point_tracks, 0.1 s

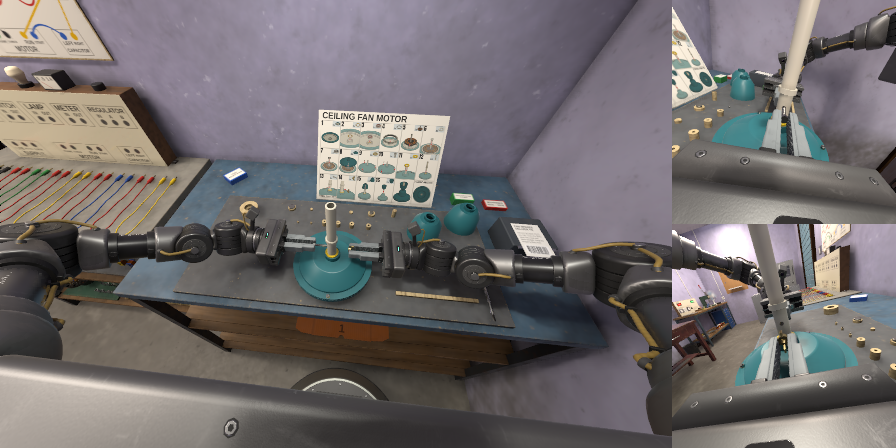R 45 67 567, -100 -7 7, 10 -76 64, 12. L -63 51 563, 100 7 -6, -9 76 -64, 10. Base. Head 6 50. Camera 587, 0 -64 -77
0: (400.7, 253.5, 0.559)
1: (352.3, 255.0, 0.557)
2: (352.9, 244.4, 0.577)
10: (263.1, 239.5, 0.570)
11: (308.7, 248.2, 0.554)
12: (310.7, 238.5, 0.572)
base: (0.000, 0.000, 0.000)
head: (0.099, 0.872)

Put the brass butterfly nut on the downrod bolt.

0: (400.6, 253.5, 0.559)
1: (352.4, 252.9, 0.561)
2: (352.8, 246.3, 0.574)
10: (264.6, 239.7, 0.570)
11: (310.6, 246.7, 0.556)
12: (311.9, 240.2, 0.569)
